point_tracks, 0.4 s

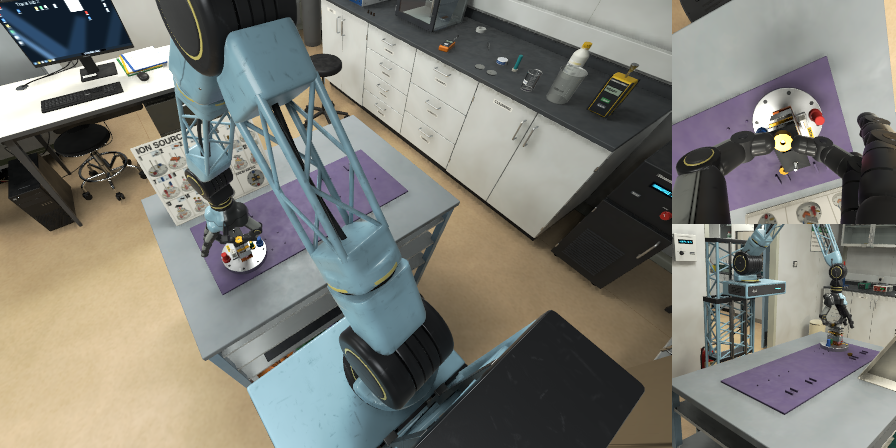R -304 52 953, 0 61 79, -99 12 -9, 18, tips 0 -23 158, 30 103 173, 0 19 159, -30 103 173. Base. Camera 914, 0 -61 -80
0: (227.1, 215.6, 0.857)
1: (244.3, 238.8, 0.954)
2: (231.8, 240.4, 0.951)
3: (0.000, -0.023, 0.158)
4: (0.030, 0.103, 0.173)
5: (0.000, 0.019, 0.159)
6: (-0.030, 0.103, 0.173)
base: (0.000, 0.000, 0.000)

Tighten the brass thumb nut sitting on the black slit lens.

0: (227.6, 215.4, 0.858)
1: (240.8, 241.5, 0.948)
2: (235.8, 237.5, 0.957)
3: (0.000, -0.020, 0.157)
4: (0.030, 0.098, 0.175)
5: (0.000, 0.015, 0.158)
6: (-0.030, 0.097, 0.175)
